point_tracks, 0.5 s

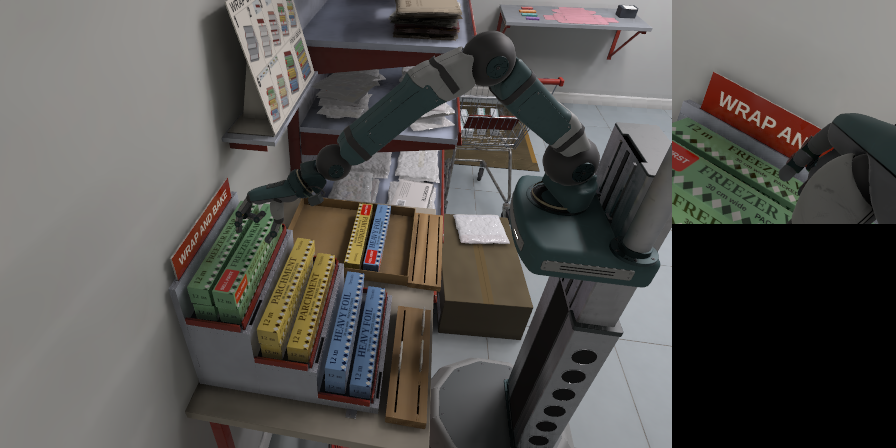R -181 18 1016, -34 87 35, -94 -34 -4, 34, tips 16 13 124, 15 80 126, 6 44 74. Base. Camera 1845, -1 -78 -62
0: (268.7, 182.2, 0.974)
1: (264.7, 235.3, 1.018)
2: (241.9, 227.1, 1.015)
3: (0.016, 0.013, 0.124)
4: (0.015, 0.080, 0.126)
5: (0.006, 0.044, 0.074)
base: (0.000, 0.000, 0.000)

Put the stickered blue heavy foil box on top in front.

0: (298.7, 156.9, 1.046)
1: (294.0, 204.3, 1.106)
2: (273.0, 196.0, 1.104)
5: (0.006, 0.044, 0.073)
